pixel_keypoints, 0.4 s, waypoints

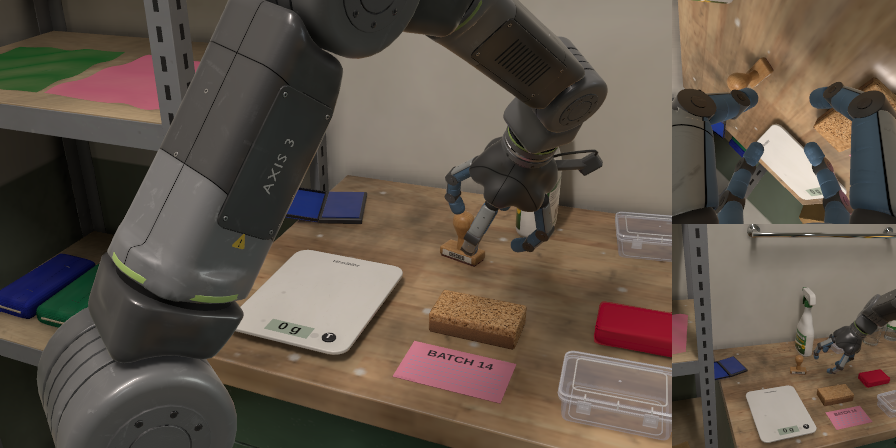R 196 0 989, -12 56 82, -58 63 -52, 72, tips 0 -44 146, 44 0 146, 0 44 146, -44 0 146. Camera 566, -4 -89 -45

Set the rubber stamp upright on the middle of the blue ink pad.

R662409579651461569620520574i501500500m500501500r499500500
